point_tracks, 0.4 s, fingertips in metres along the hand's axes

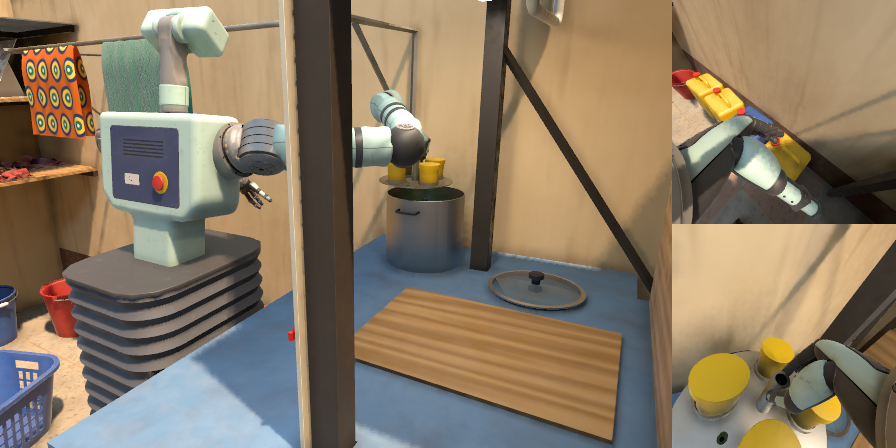R 237 -191 1395, 2 79 61, 100 -5 3, 7, tips 13 26 104, 13 54 105, 5 38 53. L -234 -72 1550, 73 63 28, 44 -12 -89, 81, tips 13 10 103, 18 -89 104, 3 -90 105. Base. Camera 1298, -2 -96 -29
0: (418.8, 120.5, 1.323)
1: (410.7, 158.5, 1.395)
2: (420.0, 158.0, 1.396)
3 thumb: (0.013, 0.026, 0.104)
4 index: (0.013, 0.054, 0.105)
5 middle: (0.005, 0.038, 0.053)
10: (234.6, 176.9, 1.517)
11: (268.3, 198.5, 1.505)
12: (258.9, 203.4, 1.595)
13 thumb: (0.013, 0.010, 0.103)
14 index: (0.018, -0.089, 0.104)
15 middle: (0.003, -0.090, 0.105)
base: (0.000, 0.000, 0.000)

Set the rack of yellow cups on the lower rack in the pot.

0: (426.9, 125.4, 1.324)
1: (422.8, 163.0, 1.397)
2: (429.8, 162.9, 1.394)
3 thumb: (0.018, 0.057, 0.089)
4 index: (0.019, 0.024, 0.090)
10: (234.4, 176.9, 1.516)
11: (268.1, 198.4, 1.505)
12: (258.7, 203.3, 1.594)
